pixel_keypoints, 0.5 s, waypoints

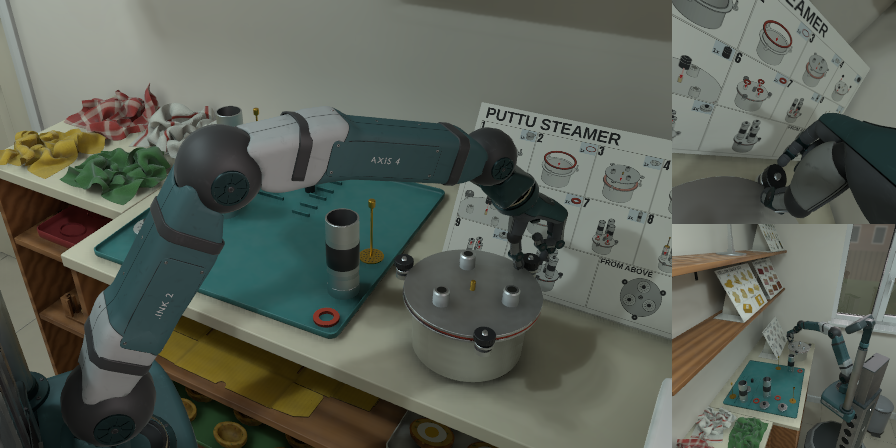R 302 51 1085, 2 83 55, 93 -22 30, 18, tips 15 24 124, 16 70 125, 7 43 74. Base. Camera 781, -2 -83 -56

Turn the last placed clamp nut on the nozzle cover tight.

R705448500685552500702545499t500501500i499494501m500500500 B500500500
